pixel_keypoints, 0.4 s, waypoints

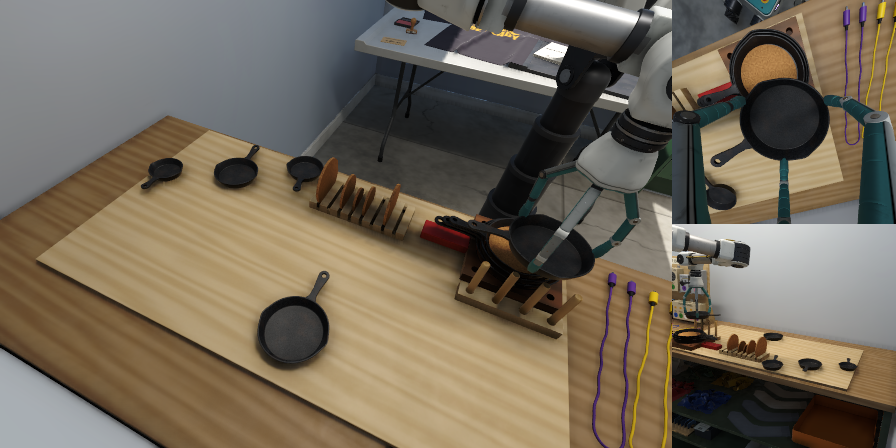R 366 31 583, -7 68 73, 27 72 -64, 131, tips 0 -71 200, 63 36 200, -62 36 200. Base. Camera 596, 6 -68 -73

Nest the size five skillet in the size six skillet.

R735425585682462564718545585t500515500i478487501m521488501 B500501500
